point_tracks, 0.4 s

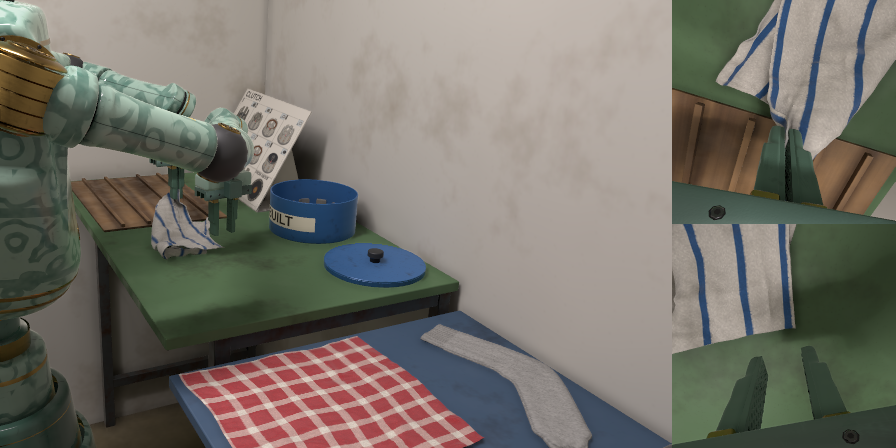R -240 8 1407, -8 94 32, 73 -17 66, 30. L -373 -72 1552, -7 95 32, -80 14 -59, 2. Base. Camera 537, 7 -94 -32
0: (222.9, 172.0, 1.369)
1: (211.5, 228.8, 1.391)
2: (231.6, 224.7, 1.424)
10: (175.1, 141.8, 1.514)
11: (171.0, 192.8, 1.546)
12: (179.8, 191.8, 1.559)
base: (0.000, 0.000, 0.000)

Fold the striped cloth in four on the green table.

0: (222.0, 174.7, 1.385)
1: (209.7, 230.6, 1.407)
2: (230.3, 227.3, 1.439)
10: (175.1, 141.8, 1.514)
11: (171.4, 192.8, 1.546)
12: (179.5, 191.8, 1.558)
